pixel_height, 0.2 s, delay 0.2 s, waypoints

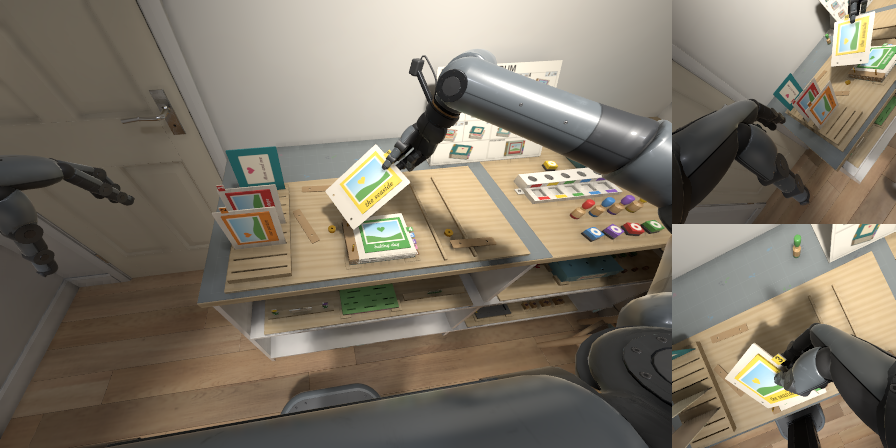R 122 373 466, -72 62 -32, 41 74 52, 0, tips 17 39 123, 24 55 124, 6 54 124, -14 42 57. L -336 266 203, 0 100 0, -21 0 -98, 96, tips 17 13 122, 29 -106 123, 6 -107 125, -18 -107 121. Base. Head -8 52. Camera 573, 0 79 62, 100 0 0

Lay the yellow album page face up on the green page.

R405183168478524516500t504526488i499487494m500486492r500499500 L084226307t500500500i500500500m500500500r500500500 B500500500
